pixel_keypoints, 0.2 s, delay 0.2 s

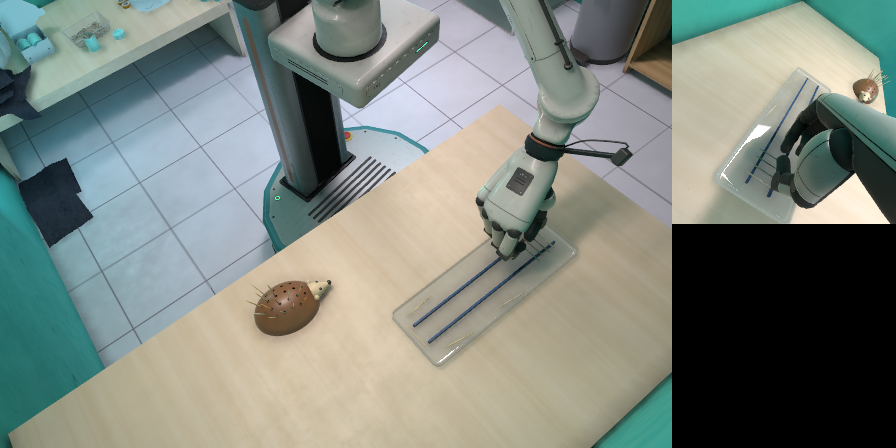R 354 37 1042, 27 54 79, -73 66 -20, 0, tips 24 53 154, 26 81 157, 9 61 105, -14 57 94, -30 55 84. Base. Camera 954, -11 -54 -83

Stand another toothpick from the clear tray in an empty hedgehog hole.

R684476503688522503680536502t500501500i500500500m500500501r500500500l500500500 B500500500
